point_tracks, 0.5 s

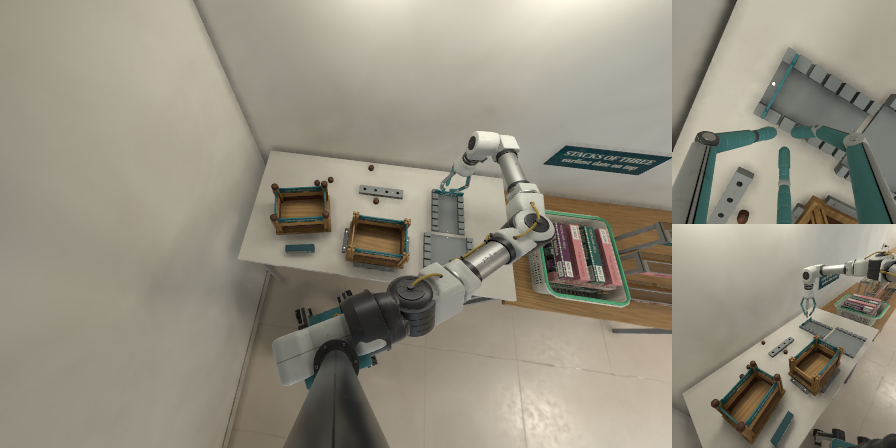R 503 -164 1145, 0 39 92, -15 91 -39, 21, tips 0 -18 199, 15 8 199, -14 9 199. Base. Camera 1133, -1 -38 -92
0: (458.8, 171.3, 1.034)
1: (446.6, 182.8, 1.153)
2: (446.8, 190.6, 1.137)
3: (0.000, -0.018, 0.199)
4: (0.015, 0.008, 0.199)
5: (-0.014, 0.009, 0.199)
base: (0.000, 0.000, 0.000)

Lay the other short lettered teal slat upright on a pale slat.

0: (460.7, 177.8, 1.126)
1: (449.4, 187.5, 1.245)
2: (449.6, 195.0, 1.229)
4: (0.015, 0.009, 0.200)
5: (-0.015, 0.009, 0.199)
